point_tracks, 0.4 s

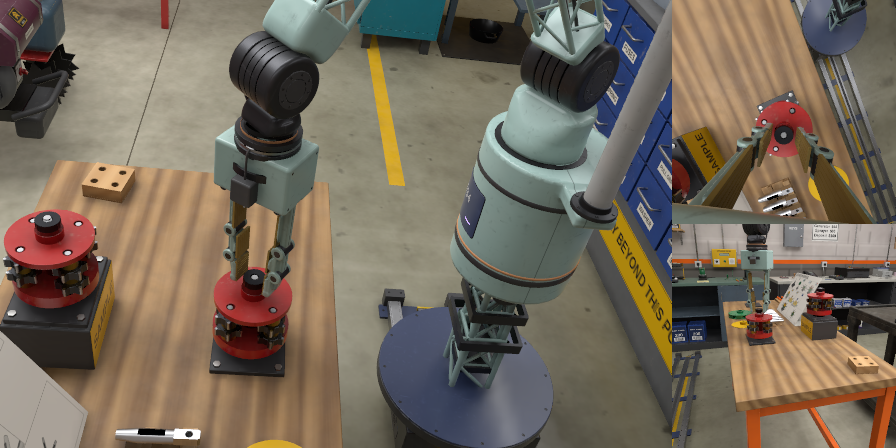R -124 73 1101, -14 76 63, 87 40 -30, 46. Camera 924, 13 -77 -63
0: (260.4, 210.0, 1.026)
1: (237.0, 261.4, 1.111)
2: (272.7, 279.5, 1.092)

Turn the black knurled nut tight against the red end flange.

0: (260.2, 209.8, 1.026)
1: (232.9, 270.4, 1.095)
2: (275.9, 270.4, 1.108)
